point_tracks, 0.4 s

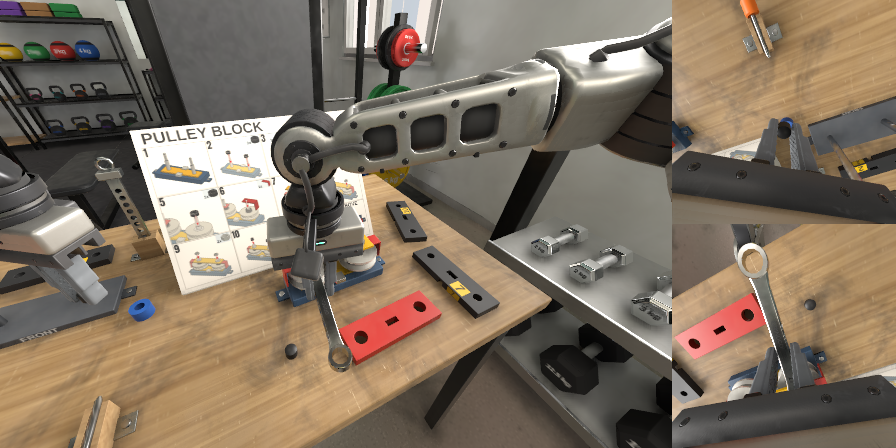R -24 94 360, 1 81 59, -97 15 -19, 18. L -326 88 317, 0 81 59, -99 -9 12, 17. Base. Head 0 36. Camera 379, 0 -81 -58
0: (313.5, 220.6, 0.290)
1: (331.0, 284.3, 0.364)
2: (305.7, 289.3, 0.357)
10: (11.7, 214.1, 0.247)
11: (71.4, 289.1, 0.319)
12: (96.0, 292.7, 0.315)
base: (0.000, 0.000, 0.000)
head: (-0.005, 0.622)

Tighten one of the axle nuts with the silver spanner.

0: (300.4, 222.2, 0.286)
1: (314.0, 289.0, 0.356)
2: (299.9, 289.8, 0.355)
10: (10.7, 214.4, 0.246)
11: (76.4, 290.2, 0.318)
12: (89.8, 292.1, 0.316)
head: (-0.004, 0.621)
